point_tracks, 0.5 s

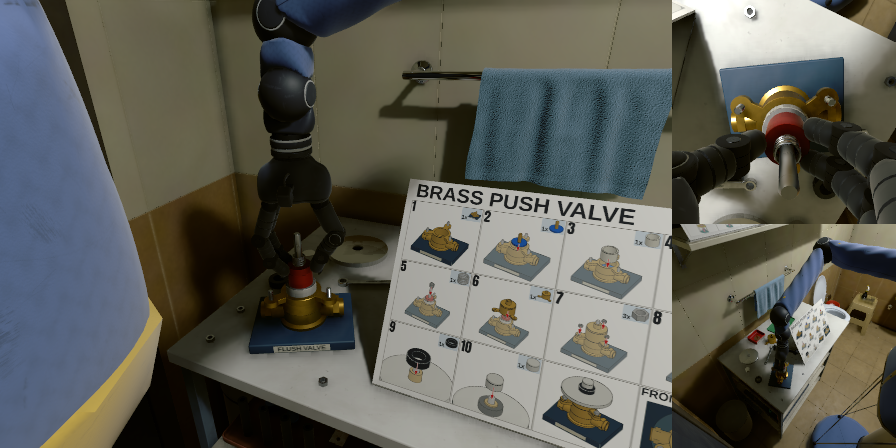R -57 60 707, 4 91 42, -99 -3 14, 29, tips 0 -26 176, 15 25 178, -15 25 178. Camera 1276, -4 -91 -42
0: (294.0, 190.8, 0.656)
1: (314.3, 260.7, 0.703)
2: (284.9, 259.5, 0.710)
3: (0.000, -0.026, 0.176)
4: (0.015, 0.025, 0.178)
5: (-0.015, 0.025, 0.178)

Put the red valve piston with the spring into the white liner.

0: (295.2, 203.5, 0.665)
1: (310.7, 271.4, 0.714)
2: (290.5, 270.5, 0.718)
3: (0.000, -0.017, 0.173)
4: (0.015, 0.018, 0.176)
5: (-0.015, 0.018, 0.175)
